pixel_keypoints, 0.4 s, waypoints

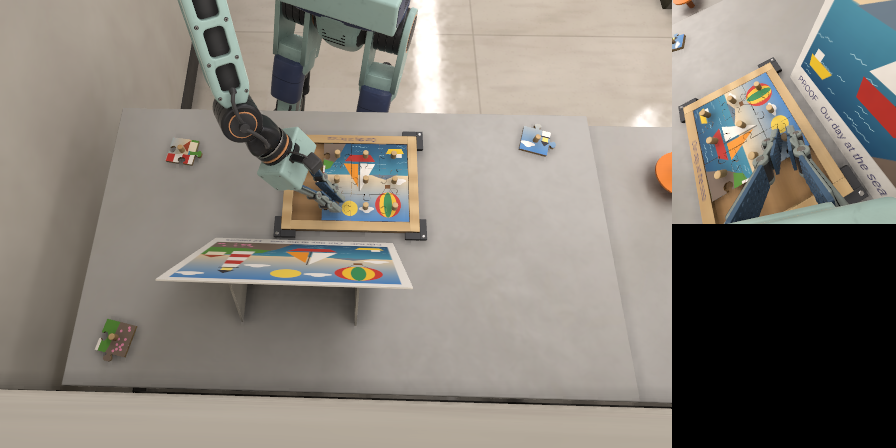R -5 -47 928, 53 44 72, -29 90 -34, 11. Base. Camera 895, -1 -35 -94

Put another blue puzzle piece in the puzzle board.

R461417501501448504493480497 B499501500
